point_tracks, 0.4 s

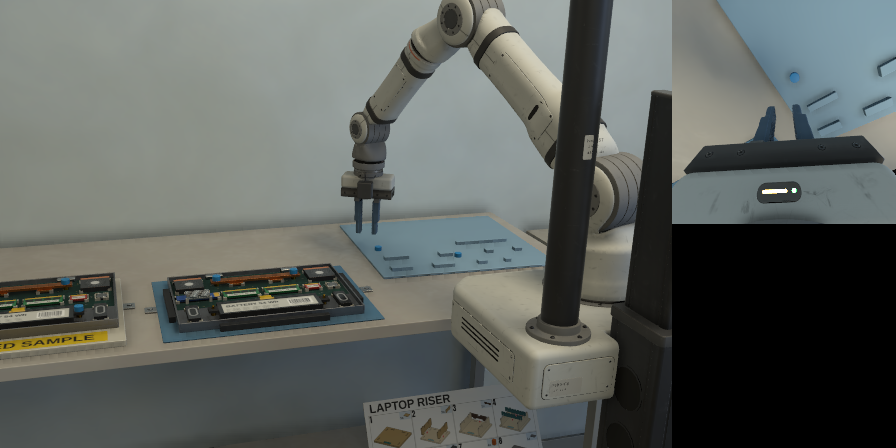R 68 8 1799, -2 96 29, 98 8 -21, 24. Base. Camera 1430, 1 -95 -30
0: (367.3, 173.8, 1.764)
1: (356.1, 225.9, 1.804)
2: (375.6, 227.5, 1.795)
base: (0.000, 0.000, 0.000)

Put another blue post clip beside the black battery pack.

0: (379.5, 179.3, 1.799)
1: (368.3, 229.9, 1.841)
2: (387.4, 231.8, 1.830)
